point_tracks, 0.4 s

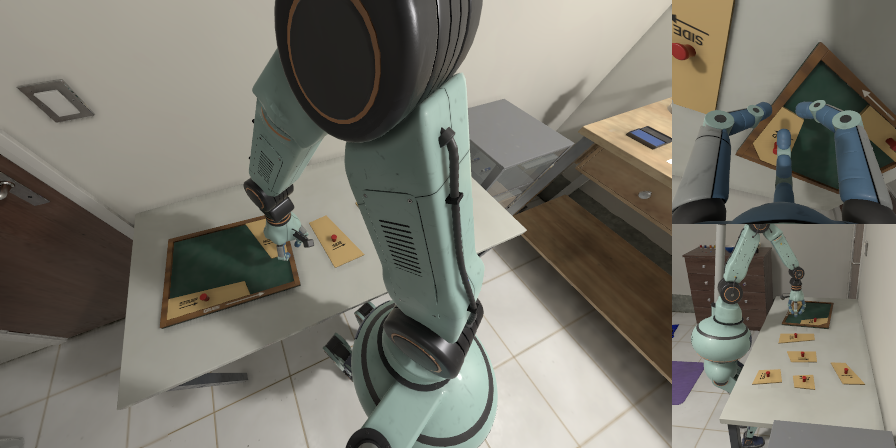R -139 67 662, -2 56 83, -91 33 -24, 32, tips 0 -24 147, 21 12 146, -21 12 146. Base. Camera 680, 0 -55 -83
0: (280.3, 222.9, 0.563)
1: (296.3, 242.5, 0.668)
2: (279.2, 248.8, 0.656)
3: (0.000, -0.024, 0.147)
4: (0.021, 0.012, 0.146)
5: (-0.021, 0.012, 0.146)
base: (0.000, 0.000, 0.000)

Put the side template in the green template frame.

0: (317.1, 209.2, 0.595)
1: (327.3, 229.9, 0.700)
2: (311.2, 234.9, 0.690)
